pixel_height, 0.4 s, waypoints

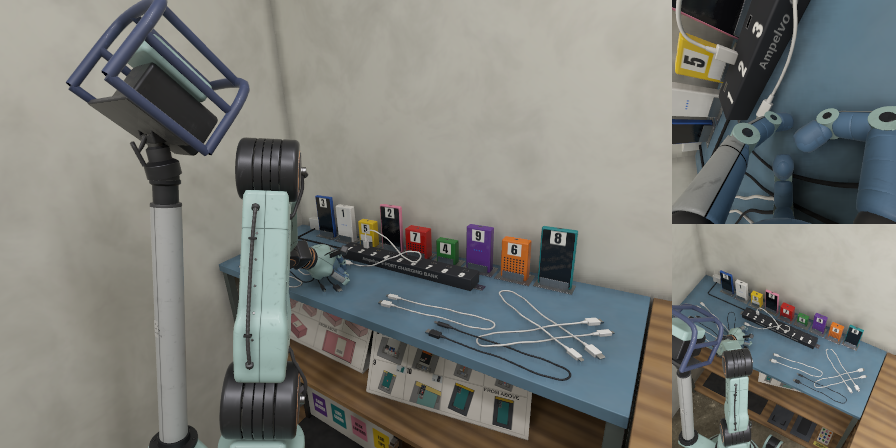R -36 513 1024, 54 55 63, -36 83 -42, 10, tips 0 2 145, 16 9 109, -17 9 108. Base. Camera 527, -4 34 94, 99 11 0

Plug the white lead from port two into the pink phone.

R340261036500500500499t500498501i500500500m500501500 B500500500
